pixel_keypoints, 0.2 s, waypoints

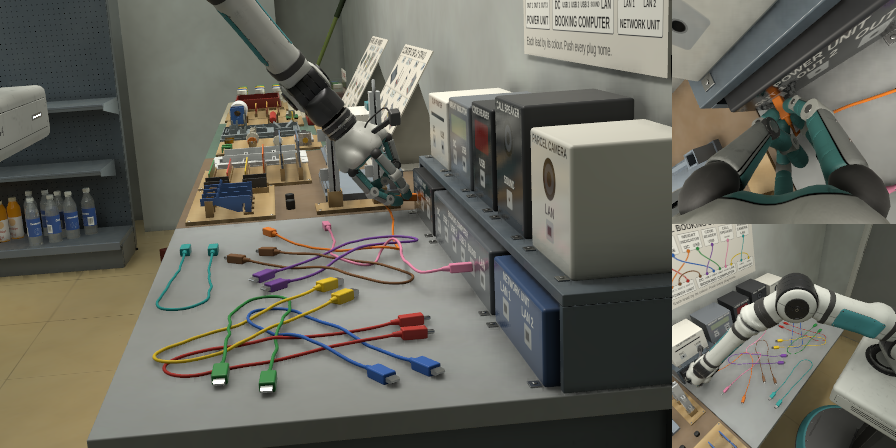R 115 -57 1651, 67 71 21, -74 67 10, 24, tips 0 28 100, 12 -5 149, 9 13 148, -10 12 147, -12 -6 148. Base. Camera 379, -7 -97 -23

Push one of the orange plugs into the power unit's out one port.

R522375500575436500560457500t500500500i496506496m499497497r505497499l504507497 B500500500
